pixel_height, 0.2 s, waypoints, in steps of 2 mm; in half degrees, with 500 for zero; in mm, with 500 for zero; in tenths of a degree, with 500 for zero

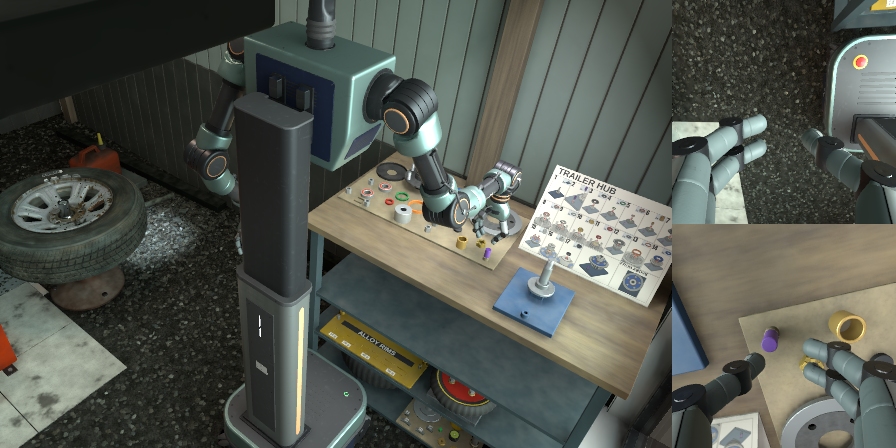R 548 1090 1360, 0 100 0, -70 0 72, 32, tips 0 -25 145, 12 24 146, -12 24 146. L -238 1310 1476, -11 99 6, 73 12 -67, 30, tips 0 24 145, 12 -23 147, -12 -23 147. Base. Camera 2028, 4 62 79, 100 -6 0

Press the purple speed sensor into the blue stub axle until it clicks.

R490241462501501500501t500500500i500500500m500500500 L247252359500500500501t500500500i500500500m500500500
